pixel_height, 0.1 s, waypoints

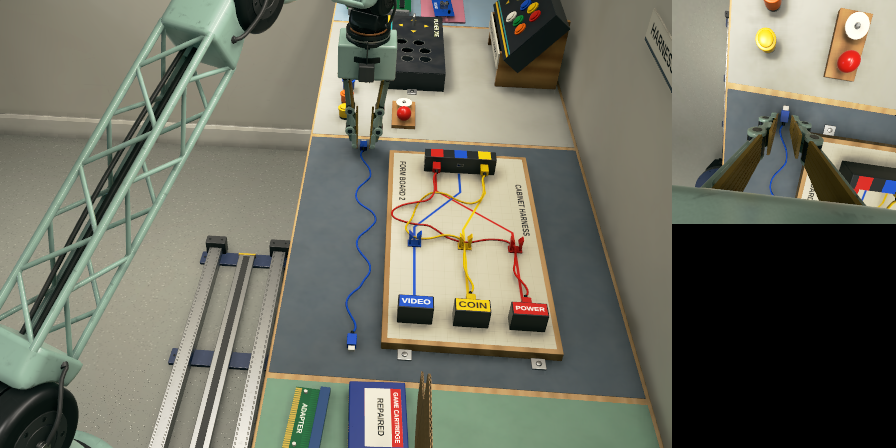R 73 940 1410, 0 100 0, 100 0 -6, 26. Base. Camera 978, 1 65 76, 100 -1 0

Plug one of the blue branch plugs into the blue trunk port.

R363138031501500500500 B500500500
